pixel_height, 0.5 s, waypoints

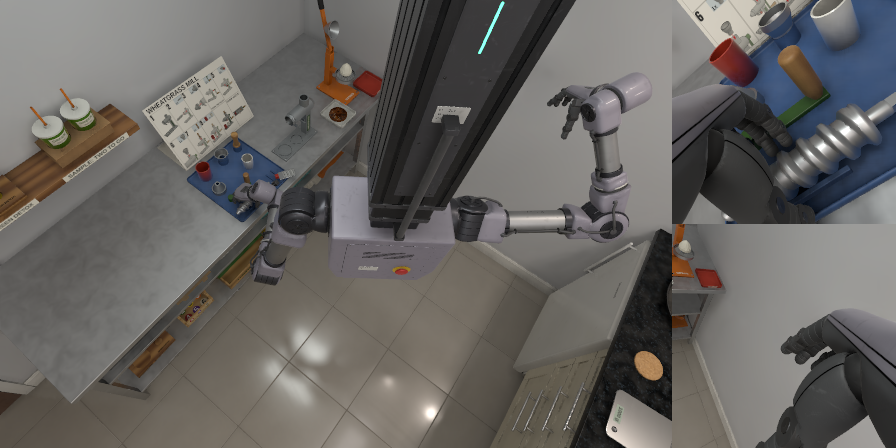R 678 798 772, 1 100 0, 2 0 100, 96, tips 15 -12 123, 26 105 124, 5 106 125, -16 106 122, -40 102 103. L -259 1446 855, -1 100 0, 80 0 -60, 58, tips 15 -10 125, 24 -83 125, 5 -83 125, -14 -84 122, -36 -84 110. Base. Camera 1475, 6 88 46, 100 -7 0

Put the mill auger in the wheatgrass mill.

R558117677t500500500i500500500r500500500 L249199029500500500483t500492500i500509500m500510500r500509500l502508500 B500500500
